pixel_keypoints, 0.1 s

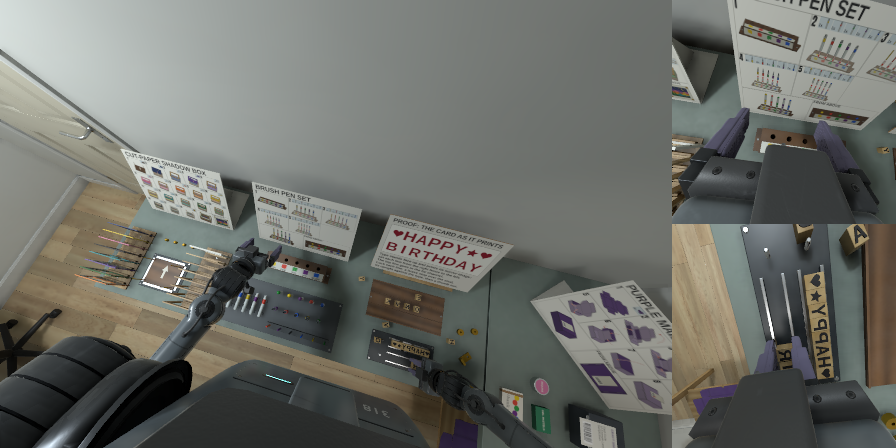R 292 532 840, -26 24 94, 26 -92 31, 23. L -250 79 791, 18 -38 91, 96 25 -8, 94. Base. Camera 1005, 0 -31 -95

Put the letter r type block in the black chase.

R599729505576716507578702503 L411560500
